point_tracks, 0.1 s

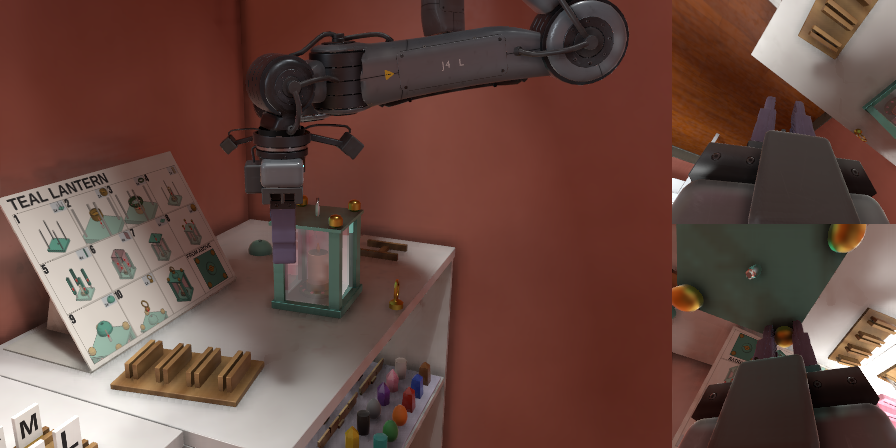R -103 -18 1194, 0 96 30, 30 28 -91, 24. L -66 33 833, 0 95 30, -6 -30 95, 24. Base. Camera 522, 0 -96 -30
0: (277.4, 148.5, 1.159)
1: (276.2, 209.9, 1.214)
2: (281.4, 216.3, 1.174)
10: (281.3, 156.3, 0.798)
11: (283.7, 242.8, 0.854)
12: (283.3, 254.2, 0.813)
base: (0.000, 0.000, 0.000)

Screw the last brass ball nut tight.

0: (277.2, 148.6, 1.158)
1: (280.5, 208.8, 1.221)
2: (276.6, 217.8, 1.165)
10: (281.3, 156.4, 0.797)
11: (283.7, 242.9, 0.854)
12: (283.3, 254.4, 0.812)
